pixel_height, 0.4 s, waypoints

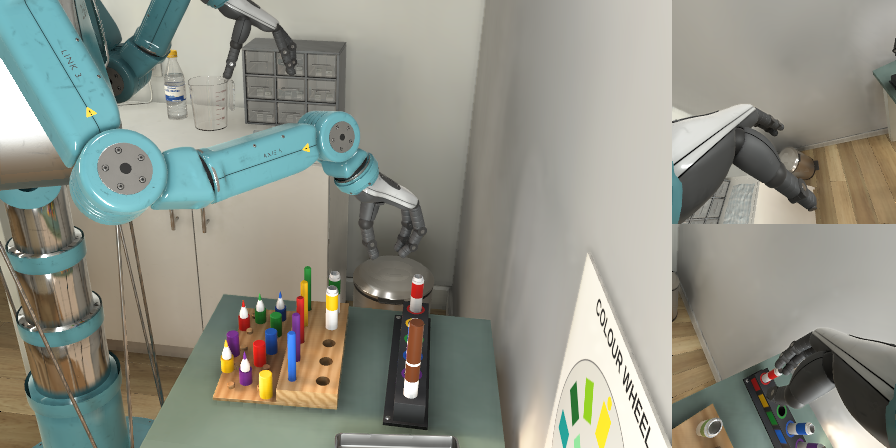R 88 483 873, 0 100 0, 95 0 31, 29, tips 14 25 125, 24 69 126, 7 69 125. L -134 290 1189, 0 100 0, -94 0 -33, 96, tips 15 12 123, 21 -106 124, 4 -106 125. Base. Camera 630, 1 45 89, 100 -2 0

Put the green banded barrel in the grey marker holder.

R337265113500487501500t500500500i500501500m500500500 L259069340500500500500 B500500500
